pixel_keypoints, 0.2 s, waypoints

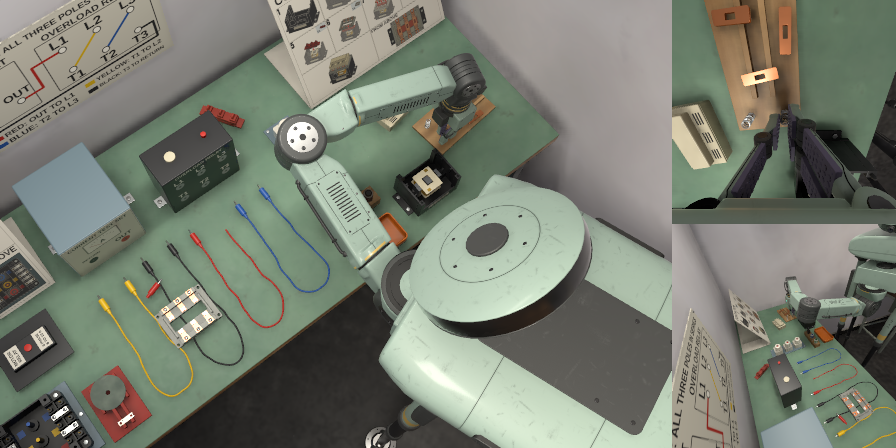R 251 -211 1755, -2 34 94, 61 75 -26, 9. Base. Camera 1623, 2 -34 -94

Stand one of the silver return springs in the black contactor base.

R619313480606347481612357482 B499500500
